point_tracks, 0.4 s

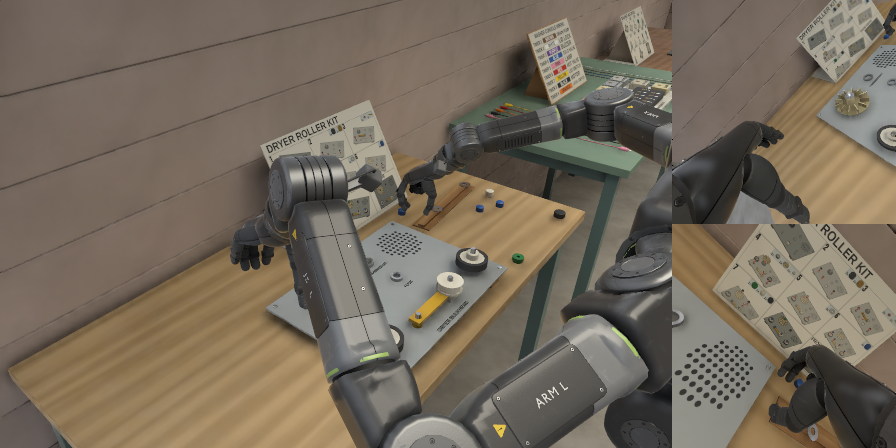R 204 -42 1388, 1 85 52, -84 -28 46, 41, tips 15 19 124, 24 75 125, 6 75 125, -10 40 66, -21 39 59. L -77 77 772, 1 85 53, 58 42 -70, 96, tips 15 12 123, 21 -106 124, 4 -106 125, -13 -107 122, -28 -104 102. Base. Camera 774, -1 -85 -52
0: (418.5, 163.9, 1.325)
1: (426.0, 209.8, 1.374)
2: (404.4, 203.5, 1.402)
3: (0.015, 0.019, 0.124)
4: (0.024, 0.075, 0.125)
5: (0.006, 0.075, 0.125)
6: (-0.010, 0.040, 0.066)
7: (-0.021, 0.039, 0.059)
10: (275.2, 203.9, 0.709)
11: (302.9, 298.8, 0.732)
12: (261.3, 258.3, 0.813)
13: (0.015, 0.012, 0.123)
14: (0.021, -0.106, 0.124)
15: (0.004, -0.106, 0.125)
16: (-0.013, -0.107, 0.122)
17: (-0.028, -0.104, 0.102)
base: (0.000, 0.000, 0.000)

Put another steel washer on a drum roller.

0: (436.7, 154.4, 1.404)
1: (443.2, 198.4, 1.452)
2: (422.8, 192.3, 1.482)
5: (0.006, 0.074, 0.125)
10: (275.5, 203.4, 0.709)
11: (303.0, 298.4, 0.732)
12: (261.4, 257.8, 0.813)
